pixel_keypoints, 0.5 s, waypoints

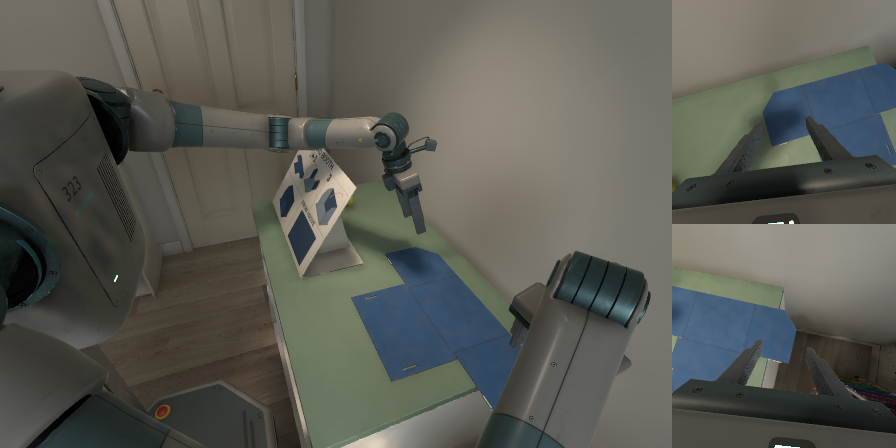R 340 235 514, 26 63 73, 41 61 -68, 80. L 213 -10 841, 35 77 53, 18 50 -85, 80. Base. Camera 1432, 2 -81 -59

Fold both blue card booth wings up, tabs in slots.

R702705723654714662695786682 L574494611576559610562529598 B500500500
